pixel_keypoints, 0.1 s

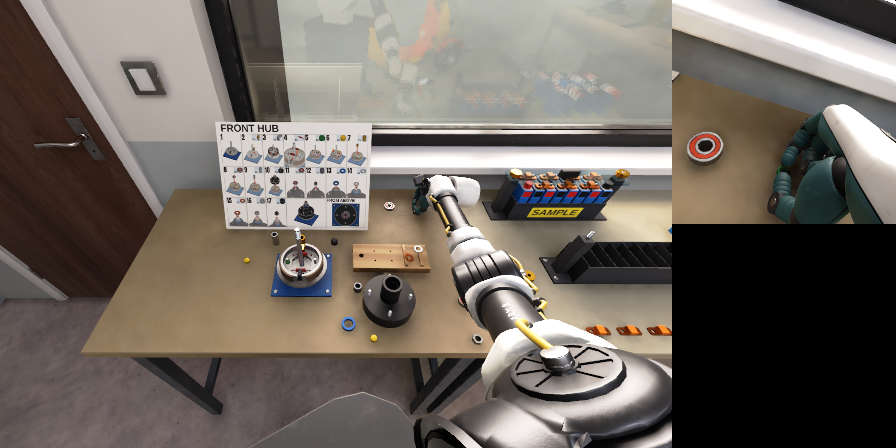R 248 -51 944, -33 57 75, 15 -75 64, 1, tips 17 35 106, 18 58 107, 7 43 68, -10 41 60, -21 40 55. Base. Head -27 46. Camera 653, 0 -68 -73

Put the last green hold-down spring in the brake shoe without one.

R597436492576476495576472489t500502499i500499499m500500501r500500500l500500500 B500500500
